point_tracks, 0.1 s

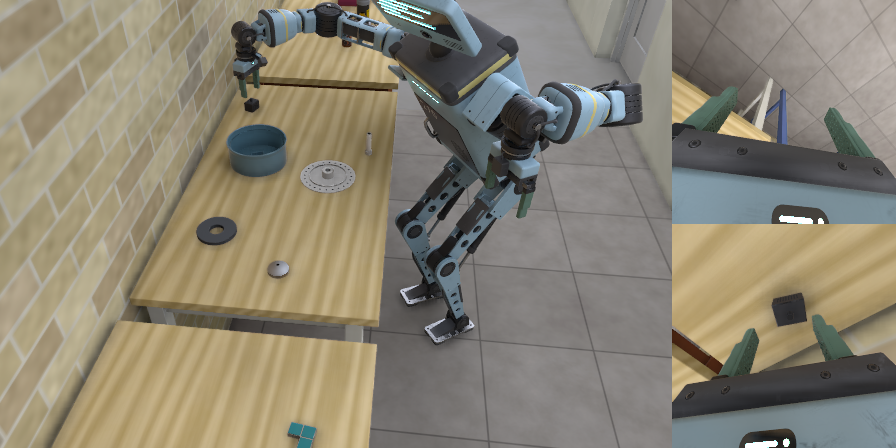R -309 -486 2134, 1 76 66, -47 58 -66, 68. L 386 -61 1346, 0 76 65, 40 59 -70, 110. Base. Camera 1081, 0 -76 -65
0: (245.8, 57.3, 2.055)
1: (256.3, 83.3, 2.163)
2: (242.4, 93.8, 2.105)
10: (514.5, 152.0, 1.269)
11: (522.2, 212.7, 1.301)
12: (487.7, 180.9, 1.392)
base: (0.000, 0.000, 0.000)

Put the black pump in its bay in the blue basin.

0: (245.9, 58.7, 2.056)
1: (256.4, 84.6, 2.164)
2: (242.5, 95.2, 2.105)
10: (514.5, 152.1, 1.269)
11: (522.1, 212.8, 1.301)
12: (487.7, 180.9, 1.392)
